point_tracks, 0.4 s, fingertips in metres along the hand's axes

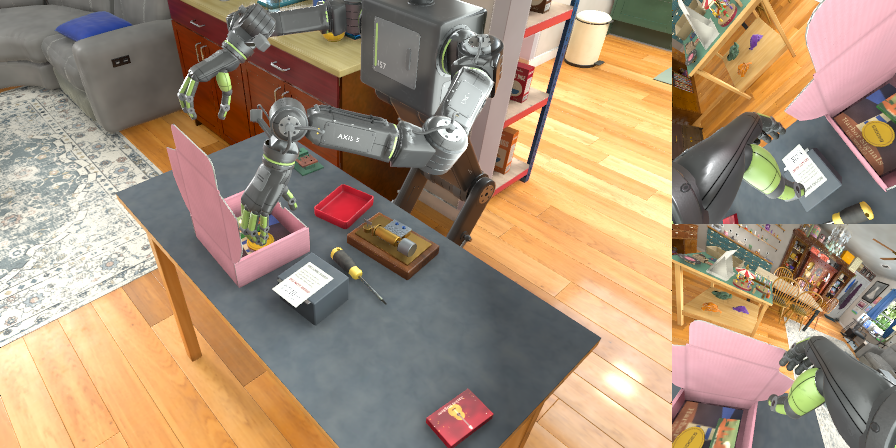R -286 -246 1131, -14 90 42, -90 7 -43, 47, tips 15 15 124, 21 78 125, 4 78 125, -13 78 122, -28 80 109. L -126 -9 1027, 24 61 75, 76 -60 24, 82, tips 15 2 124, 21 -95 126, 4 -95 125, -12 -95 122, -27 -95 107. Base. Camera 898, -1 -76 -65
0: (208.0, 56.0, 1.081)
1: (221.3, 112.4, 1.146)
2: (190.7, 111.5, 1.116)
3 thumb: (0.015, 0.015, 0.124)
4 index: (0.021, 0.078, 0.125)
5 middle: (0.004, 0.078, 0.125)
6 ring: (-0.013, 0.078, 0.122)
7 little: (-0.028, 0.080, 0.109)
10: (250.9, 178.3, 0.936)
11: (292.3, 203.7, 1.039)
12: (252.3, 234.0, 1.014)
13 thumb: (0.015, 0.002, 0.124)
14 index: (0.021, -0.095, 0.126)
15 middle: (0.004, -0.095, 0.125)
16 ring: (-0.012, -0.095, 0.122)
17 little: (-0.027, -0.095, 0.107)
base: (0.000, 0.000, 0.000)

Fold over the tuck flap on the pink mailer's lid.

0: (197.4, 60.7, 1.017)
1: (204.4, 118.1, 1.093)
2: (174.1, 117.3, 1.049)
3 thumb: (0.015, 0.016, 0.125)
5 middle: (0.004, 0.079, 0.125)
6 ring: (-0.013, 0.078, 0.121)
7 little: (-0.027, 0.081, 0.109)
10: (220.0, 187.1, 0.914)
11: (266.6, 210.8, 1.017)
12: (225.5, 242.6, 0.994)
14 index: (0.021, -0.095, 0.125)
17 little: (-0.028, -0.097, 0.106)
